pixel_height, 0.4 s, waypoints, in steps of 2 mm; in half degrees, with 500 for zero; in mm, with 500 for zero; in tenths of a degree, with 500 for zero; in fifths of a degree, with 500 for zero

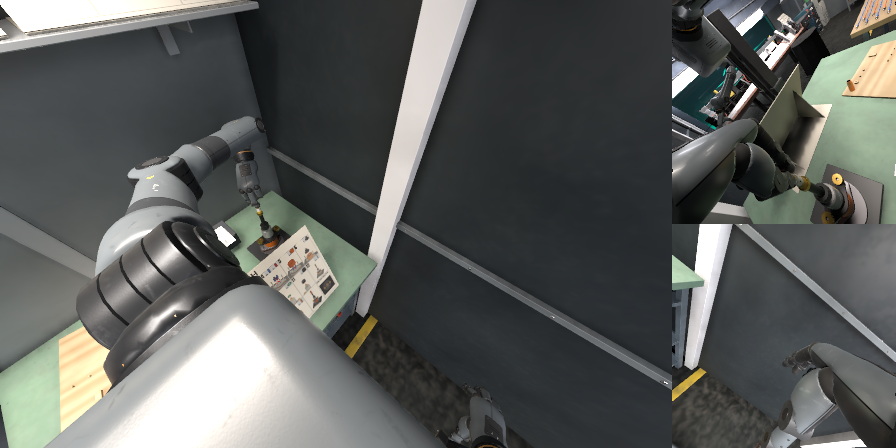R 305 710 -22, -1 100 1, 64 0 76, 96, tips 17 -13 122, 29 106 123, 6 107 125, -18 107 121. L -287 564 548, 6 100 -3, -26 4 96, 2, tips 17 -35 124, 24 -51 125, 6 -58 125, -14 -43 57. Base. Head 40 52. Camera 1653, 0 78 62, 100 0 0

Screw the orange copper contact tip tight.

R461412472500500500500t500500500i500500500m500500500r500500500 L253200545500500500517t500506499i501484501m500493499r500501505 B500500500
